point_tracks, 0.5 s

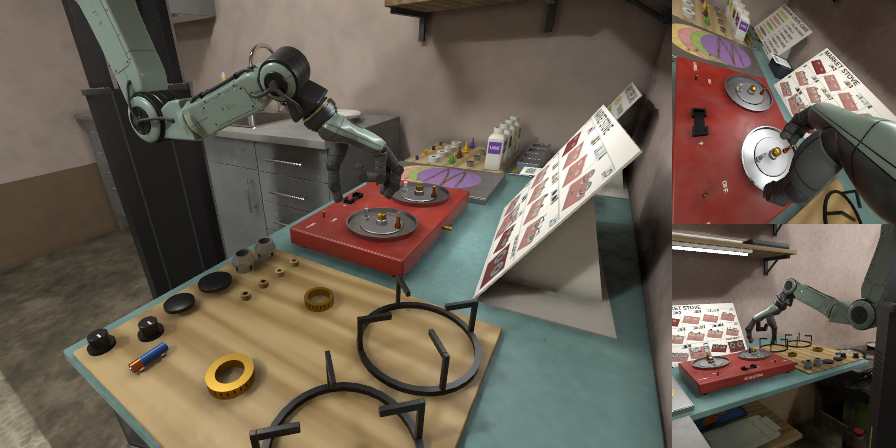R 52 -66 702, 8 90 42, 99 -13 9, 80, tips 20 8 149, 31 106 150, 8 109 149, -13 48 80. Base. Camera 373, -4 -90 -43
0: (357.5, 130.6, 0.651)
1: (336.2, 193.7, 0.697)
2: (384.6, 187.7, 0.707)
3: (0.020, 0.008, 0.149)
4: (0.031, 0.106, 0.150)
5: (0.008, 0.109, 0.149)
6: (-0.013, 0.048, 0.080)
base: (0.000, 0.000, 0.000)

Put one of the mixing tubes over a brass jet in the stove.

0: (295.9, 146.3, 0.643)
1: (283.8, 208.9, 0.686)
2: (320.1, 203.1, 0.703)
3: (0.020, 0.020, 0.149)
4: (0.031, 0.091, 0.150)
5: (0.008, 0.094, 0.150)
